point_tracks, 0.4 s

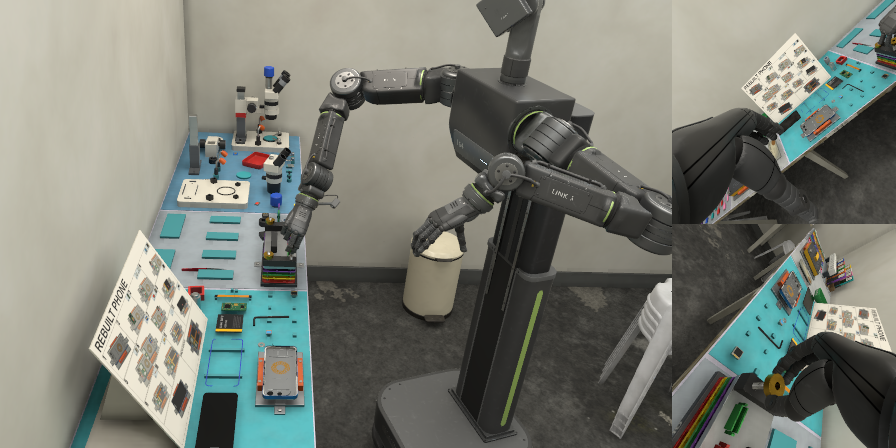R -122 62 1700, -40 76 52, -11 52 -85, 20, tips 13 21 104, 21 54 106, 5 52 105, -8 36 47, -18 35 43. L 208 47 1244, -7 87 49, 99 2 12, 81, tips 13 10 103, 18 -89 104, 3 -90 105, -11 -90 102, -24 -88 86. Base. Camera 1016, 7 -87 -48
0: (307.2, 212.1, 1.638)
1: (291.8, 241.5, 1.717)
2: (289.3, 249.5, 1.683)
3: (0.013, 0.021, 0.104)
4: (0.021, 0.054, 0.106)
5: (0.005, 0.052, 0.105)
6: (-0.008, 0.036, 0.047)
7: (-0.018, 0.035, 0.043)
10: (448.3, 193.1, 1.186)
11: (462.9, 246.8, 1.250)
12: (414.2, 246.1, 1.238)
13: (0.013, 0.010, 0.103)
14: (0.018, -0.089, 0.104)
15: (0.003, -0.090, 0.105)
16: (-0.011, -0.090, 0.102)
17: (-0.024, -0.088, 0.086)
base: (0.000, 0.000, 0.000)

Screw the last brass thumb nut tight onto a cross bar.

0: (307.0, 215.6, 1.643)
1: (291.2, 246.3, 1.716)
2: (289.6, 251.3, 1.694)
3: (0.015, 0.031, 0.102)
4: (0.019, 0.046, 0.104)
5: (0.005, 0.050, 0.104)
6: (-0.008, 0.036, 0.046)
